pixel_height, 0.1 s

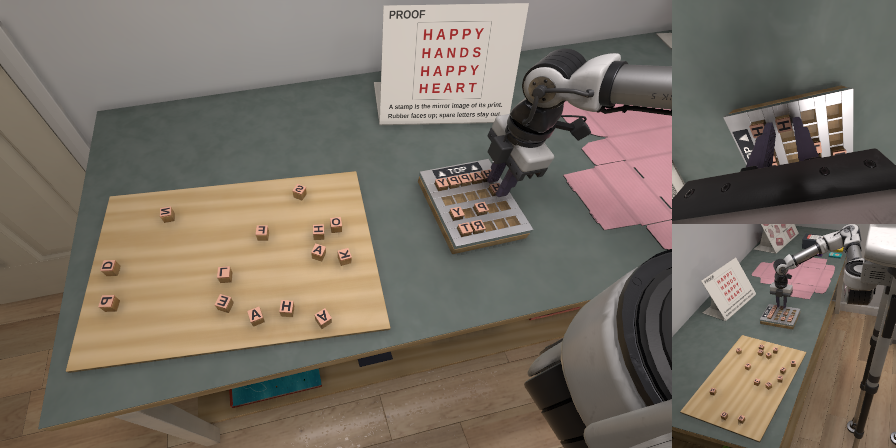R 305 556 472, -1 100 -1, 24 0 -97, 26. Base. Camera 612, 0 83 56, 100 0 0

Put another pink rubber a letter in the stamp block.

R489180074500488500505 B500500500
